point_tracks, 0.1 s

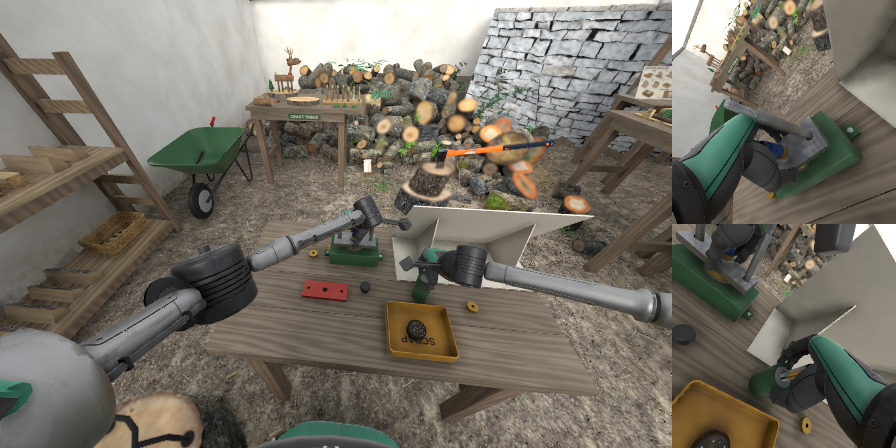R 247 150 613, 6 74 67, 11 -67 73, 37, tips 16 20 124, 24 72 125, 6 73 125, -10 40 60, -21 40 55. L 63 45 726, -19 71 68, -10 67 -73, 47, tips 14 -16 124, 24 -79 126, 7 -79 126, -10 -43 56, -22 -42 51. Base. Head 5 40. Camera 610, 0 -74 -67
0: (436.0, 248.6, 0.533)
1: (427.3, 287.0, 0.592)
2: (423.5, 269.1, 0.634)
3: (0.016, 0.020, 0.124)
4: (0.024, 0.072, 0.125)
5: (0.006, 0.073, 0.125)
6: (-0.010, 0.040, 0.060)
7: (-0.021, 0.040, 0.055)
10: (364.8, 209.2, 0.644)
11: (354.1, 244.8, 0.701)
12: (354.9, 229.8, 0.750)
13: (0.014, -0.016, 0.124)
14: (0.024, -0.079, 0.126)
15: (0.007, -0.079, 0.126)
16: (-0.010, -0.043, 0.056)
17: (-0.022, -0.042, 0.051)
base: (0.000, 0.000, 0.000)
head: (0.089, 0.696)

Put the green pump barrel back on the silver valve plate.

0: (436.2, 248.7, 0.532)
1: (427.0, 284.7, 0.597)
2: (424.1, 271.3, 0.628)
3: (0.018, 0.050, 0.115)
4: (0.022, 0.057, 0.121)
5: (0.006, 0.057, 0.120)
6: (-0.010, 0.041, 0.057)
7: (-0.021, 0.041, 0.053)
10: (364.9, 209.0, 0.642)
11: (354.3, 242.9, 0.705)
12: (354.8, 231.2, 0.743)
13: (0.017, -0.048, 0.114)
14: (0.023, -0.062, 0.122)
15: (0.006, -0.061, 0.120)
head: (0.091, 0.696)
